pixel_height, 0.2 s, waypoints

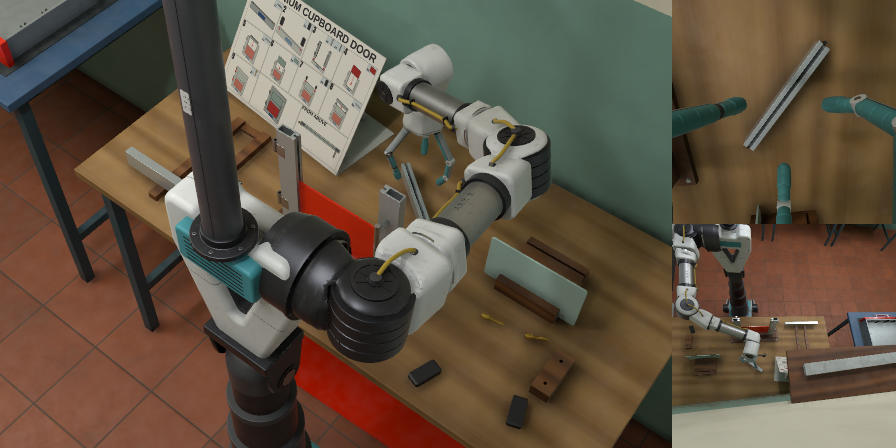R 173 1443 1263, 3 100 3, 95 -3 31, 86, tips 0 -49 200, 43 25 200, -43 25 200. Base. Camera 1569, 0 79 61, 100 0 0

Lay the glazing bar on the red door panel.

R419180080497511503501t500500500i500500500m500500500 B500500500
